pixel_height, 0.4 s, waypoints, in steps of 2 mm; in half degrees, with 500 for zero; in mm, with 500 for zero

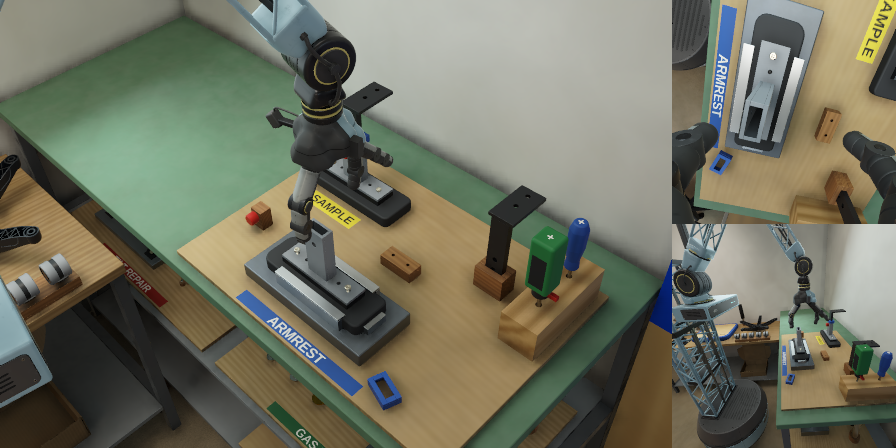R -60 828 903, 0 100 0, 56 0 83, 118, tips 0 -74 177, 30 124 157, 0 67 178, -30 124 157. Camera 1872, -4 70 72, 100 6 0

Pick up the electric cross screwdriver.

R397203533500450501473t500512500i500499501m500482500r500499501
